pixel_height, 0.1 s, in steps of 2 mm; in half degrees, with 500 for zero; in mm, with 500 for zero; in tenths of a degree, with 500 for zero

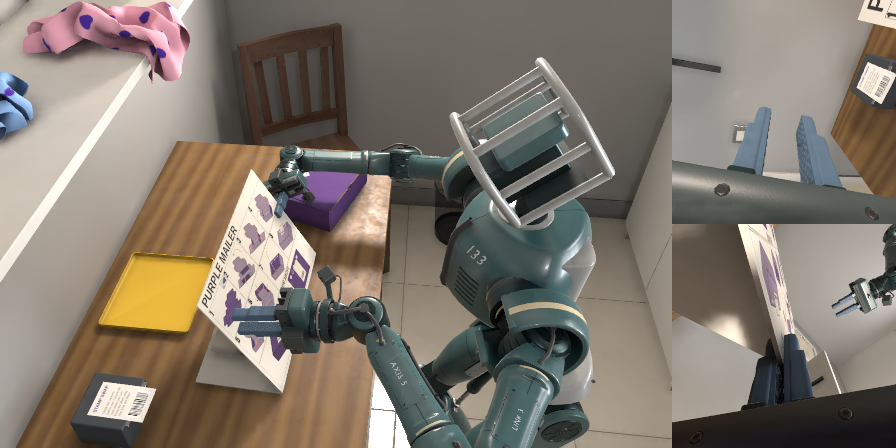R -167 1026 1155, -13 2 -99, 87 -47 -13, 3. L -169 821 658, -98 17 14, 16 99 -3, 24. Base. Camera 2009, -1 68 73, 100 2 0

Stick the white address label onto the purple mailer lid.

R275211492499501501497 L242321594 B500500500
